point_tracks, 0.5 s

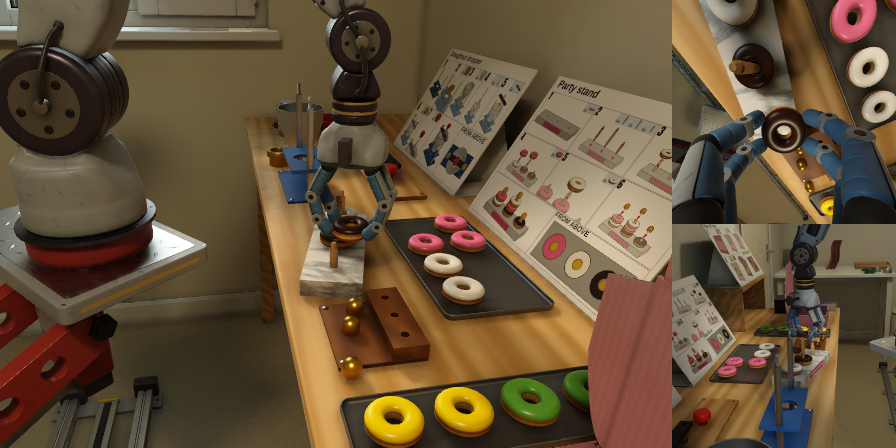R 22 -1 748, -2 91 41, 96 13 -25, 40, tips 18 -28 146, 18 28 146, -18 28 146, -18 -28 146. Base. Camera 402, 2 -91 -41
0: (352.6, 140.9, 0.699)
1: (330.0, 219.6, 0.756)
2: (370.5, 225.1, 0.741)
3: (0.018, -0.028, 0.146)
4: (0.018, 0.028, 0.146)
5: (-0.018, 0.028, 0.146)
6: (-0.018, -0.028, 0.146)
base: (0.000, 0.000, 0.000)

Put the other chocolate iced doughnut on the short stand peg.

0: (335.2, 141.4, 0.699)
1: (317.4, 221.9, 0.749)
2: (349.1, 223.5, 0.747)
3: (0.018, -0.026, 0.146)
4: (0.018, 0.025, 0.145)
5: (-0.018, 0.025, 0.145)
6: (-0.018, -0.025, 0.145)
